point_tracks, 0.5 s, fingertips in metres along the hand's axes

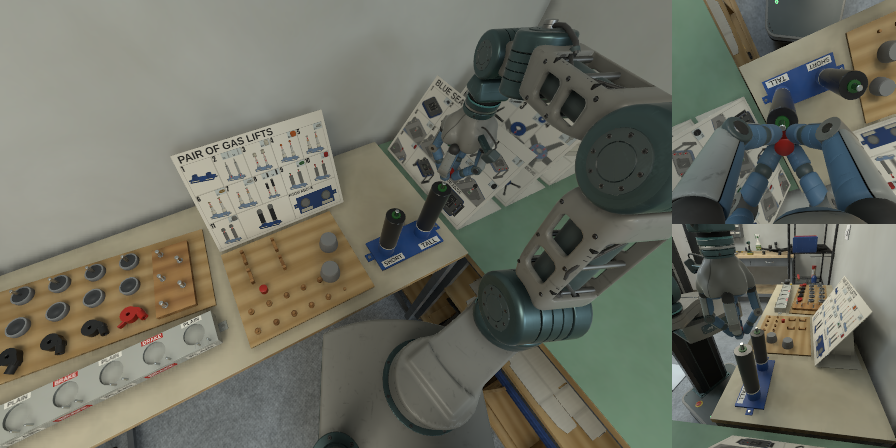R 265 -125 678, -1 55 84, -76 -55 35, 14, tips 0 -16 157, 16 0 157, 0 17 157, -17 0 157. Base. Head 1 57. Camera 786, 0 -55 -84
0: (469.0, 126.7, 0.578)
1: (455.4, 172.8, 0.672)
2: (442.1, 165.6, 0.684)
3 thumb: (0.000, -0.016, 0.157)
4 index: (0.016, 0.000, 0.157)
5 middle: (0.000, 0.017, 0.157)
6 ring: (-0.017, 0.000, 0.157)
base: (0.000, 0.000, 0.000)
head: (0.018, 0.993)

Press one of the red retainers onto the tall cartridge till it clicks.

0: (468.5, 129.1, 0.583)
1: (452.5, 172.9, 0.680)
2: (444.9, 168.8, 0.687)
3 thumb: (0.000, -0.001, 0.150)
4 index: (-0.006, 0.000, 0.144)
5 middle: (0.000, -0.007, 0.143)
6 ring: (0.005, 0.000, 0.144)
head: (0.016, 0.993)
